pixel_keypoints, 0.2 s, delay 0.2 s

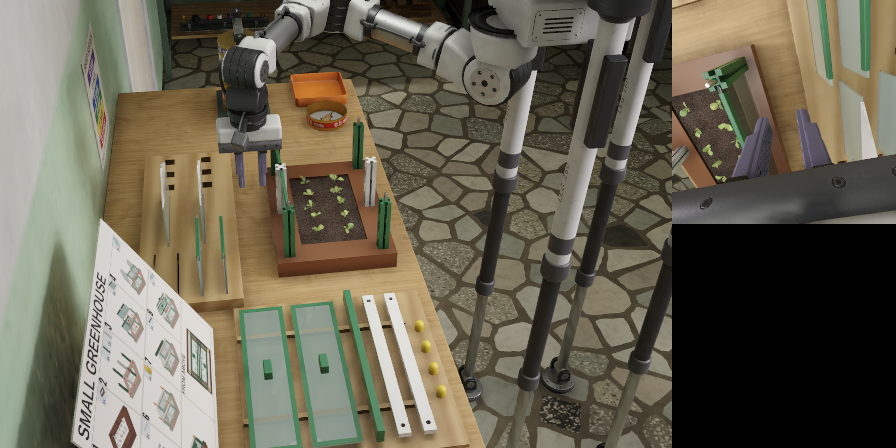R -154 -83 1472, -1 79 61, -99 8 -13, 26. Base. Camera 1013, 1 -79 -61

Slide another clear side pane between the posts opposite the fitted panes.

R368392483386474484360477483
